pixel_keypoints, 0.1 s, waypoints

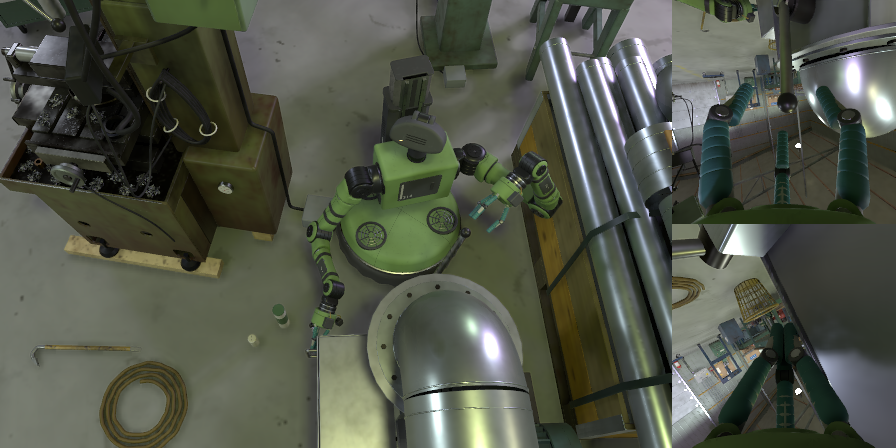R -82 454 1832, -33 94 1, 93 32 -16, 2. L 439 -11 1548, -66 73 16, 74 68 -3, 74. Camera 2234, -3 -45 -89

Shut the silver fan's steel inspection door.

R489635505472677507480682507 L668451498
